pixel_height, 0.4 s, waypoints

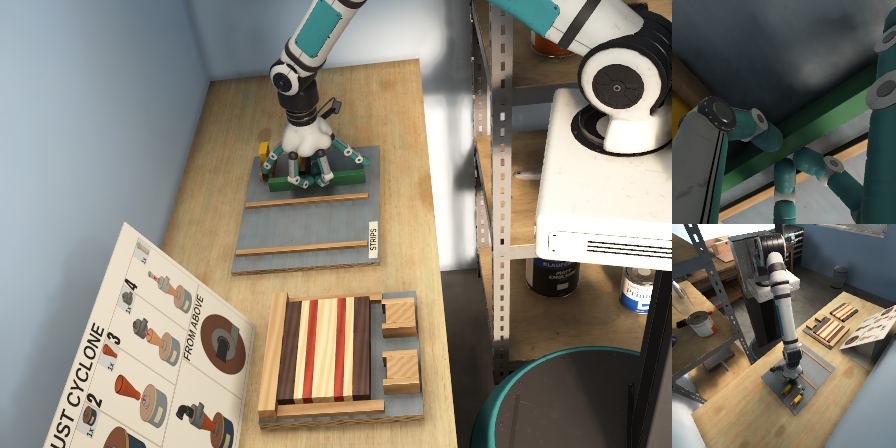R -180 952 1229, 0 100 0, -4 0 -100, 15, tips 0 -16 133, 104 -34 137, 9 13 133, -9 13 132, -107 -35 134. Base. Camera 985, -9 66 75, 99 14 0

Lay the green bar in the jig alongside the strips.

R312167061500500500496t500502499i504499497m499497498r501498499l505502504 B500500500
